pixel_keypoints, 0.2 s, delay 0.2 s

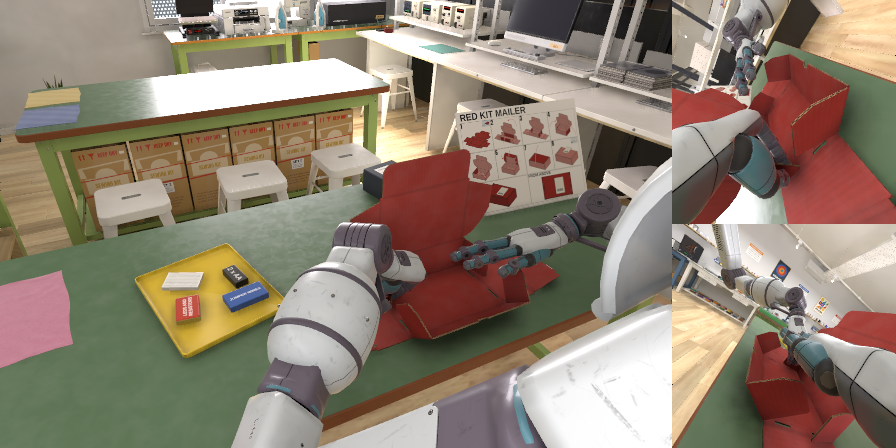R 350 131 990, -46 80 38, -86 -30 -41, 35, tips 73 128 92, 38 177 120, 7 189 126. L 114 150 987, -19 56 81, -89 25 -38, 0, tips 15 -46 152, 27 -63 153, 6 -65 154. Base. Camera 685, -1 -85 -53

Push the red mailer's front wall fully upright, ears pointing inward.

R680540529656608525639599528t501500500i500500500m500501500 L569564503548607502556603502t510470488i502517492m501510495 B500500500
